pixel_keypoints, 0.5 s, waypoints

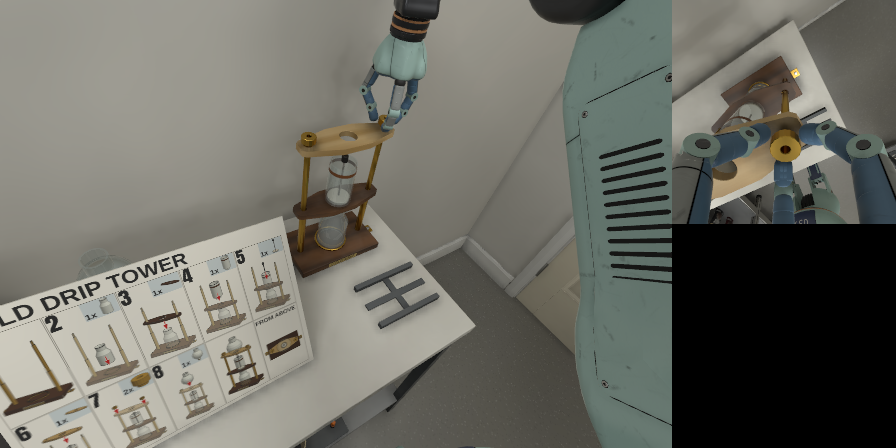R 96 -207 647, -13 68 72, 86 44 -26, 31, tips 0 -22 146, 20 13 146, -21 11 146. Base. Camera 657, 13 -68 -72

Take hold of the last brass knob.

R565245498538346465558337529t500497500i502500500m499500500 B500500500
